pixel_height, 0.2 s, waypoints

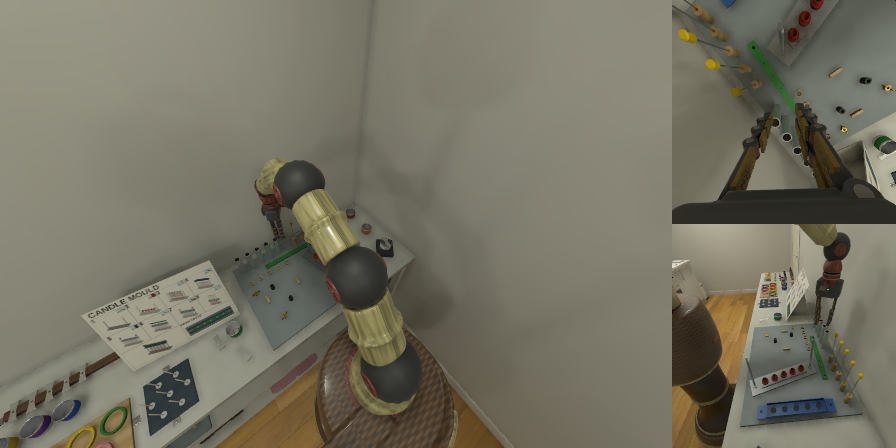R -262 832 666, 1 100 0, 8 0 -100, 37. Base. Camera 1054, 0 76 65, 100 0 0

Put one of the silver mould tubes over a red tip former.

R272233176500487501500 B500500500
